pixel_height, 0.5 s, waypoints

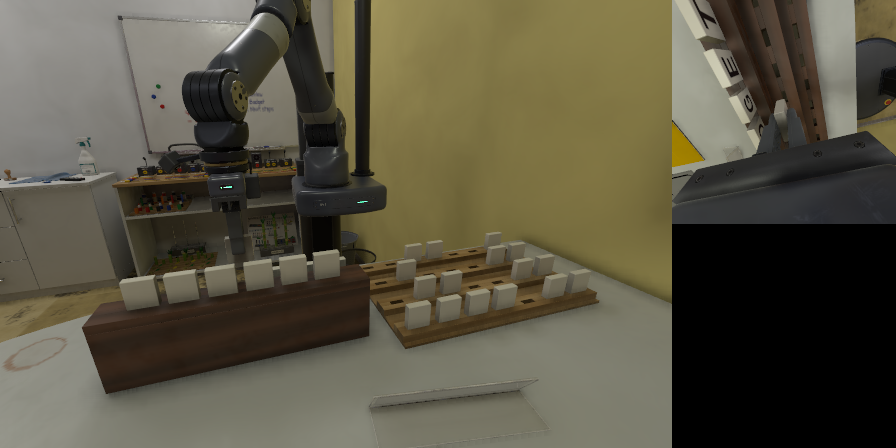R -166 188 457, 0 100 0, -27 0 96, 12. Base. Camera 359, -1 32 95, 100 3 0

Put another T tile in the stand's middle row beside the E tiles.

R241269123500500500488
